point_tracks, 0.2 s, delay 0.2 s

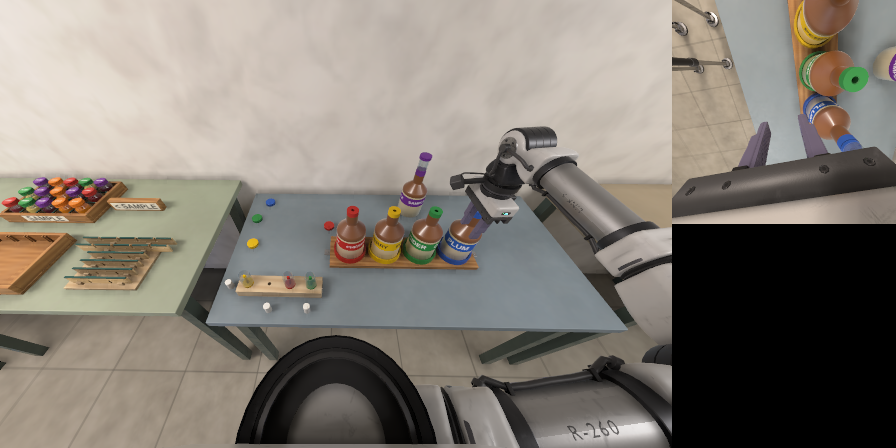R 344 8 574, 0 67 75, -5 -74 67, 39. Base. Head 0 48. Camera 1463, 0 -67 -74
0: (494.2, 189.8, 0.484)
1: (474.8, 235.3, 0.554)
2: (464.4, 217.8, 0.594)
base: (0.000, 0.000, 0.000)
head: (0.001, 0.837)

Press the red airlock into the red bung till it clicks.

0: (444.2, 202.3, 0.504)
1: (431.7, 245.7, 0.572)
2: (423.7, 226.4, 0.615)
head: (0.000, 0.835)
